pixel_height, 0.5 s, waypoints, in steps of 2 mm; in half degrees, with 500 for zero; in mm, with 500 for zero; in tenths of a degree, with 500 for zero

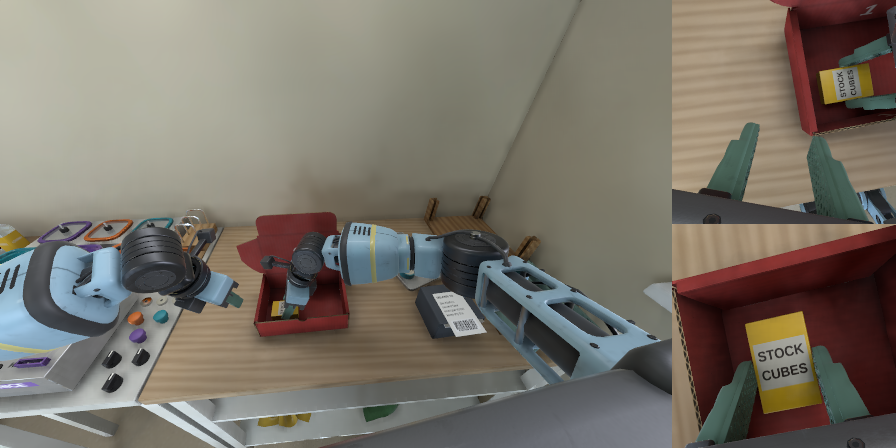R -131 543 343, -37 93 -4, -10 0 99, 45. L -237 429 288, 10 94 33, 96 0 -29, 40. Base. Camera 1449, 0 61 79, 100 0 0

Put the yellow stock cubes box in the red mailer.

R287309444501500500515 L227298510 B500500500
